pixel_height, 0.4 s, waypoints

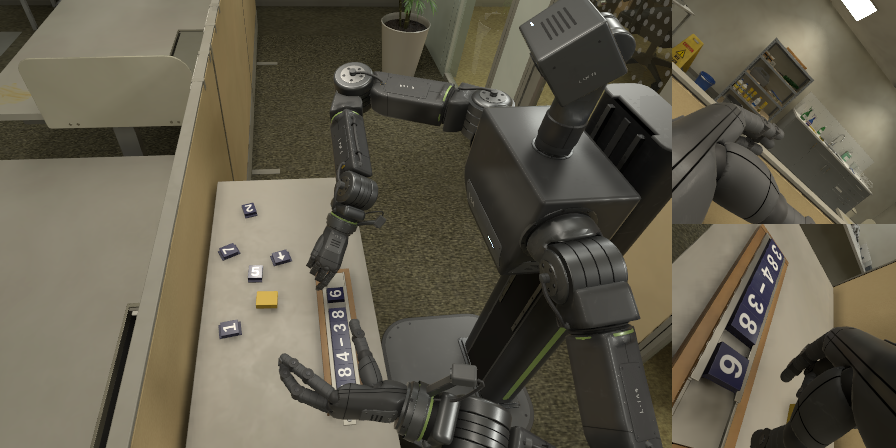R 2 768 567, -32 94 6, -19 0 -98, 31, tips 12 9 105, 12 69 106, 5 37 62, -8 34 55, -18 32 50. L 4 491 259, -54 -3 84, 84 5 54, 81, tips 13 10 103, 18 -89 104, 3 -89 105, -11 -90 102, -24 -88 86. Base. Camera 829, 3 73 68, 100 -4 0

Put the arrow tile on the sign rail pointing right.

R295256068501575502501t500500500i500500500m500500500r500500500l500500500 L321343339500500500500 B500500500
